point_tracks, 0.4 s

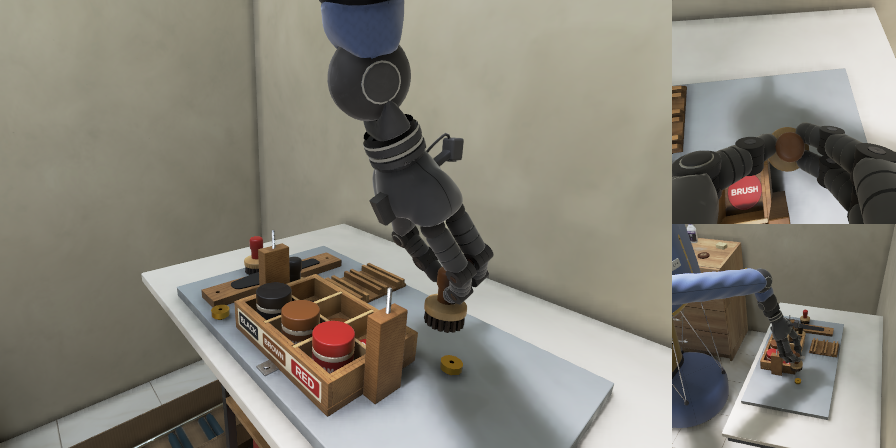R 139 64 487, 41 76 50, 49 28 -83, 18, tips 0 -18 177, 15 21 178, -15 24 178. Base. Camera 376, 3 -95 -31
0: (414.5, 198.9, 0.427)
1: (432.7, 267.7, 0.502)
2: (454.1, 279.1, 0.471)
3: (0.000, -0.018, 0.177)
4: (0.015, 0.021, 0.178)
5: (-0.015, 0.024, 0.178)
base: (0.000, 0.000, 0.000)

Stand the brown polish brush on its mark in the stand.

0: (342.3, 189.0, 0.471)
1: (368.5, 254.1, 0.545)
2: (379.0, 259.6, 0.528)
3: (0.000, -0.009, 0.173)
4: (0.015, 0.014, 0.176)
5: (-0.015, 0.017, 0.176)
